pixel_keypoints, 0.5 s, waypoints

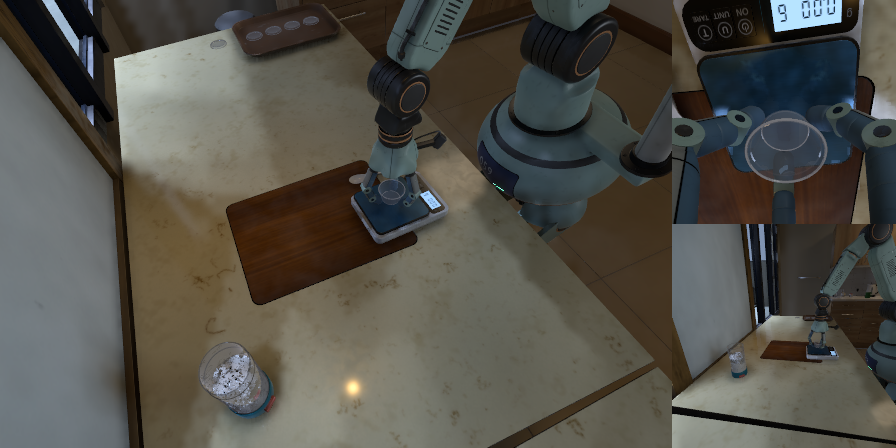R 115 -61 787, 8 60 79, -23 79 -58, 38, tips 0 -25 146, 23 14 146, -25 14 146. Camera 659, -8 -60 -79

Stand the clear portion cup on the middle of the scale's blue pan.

R557396513556443514552477509t500498500i502502500m498502500
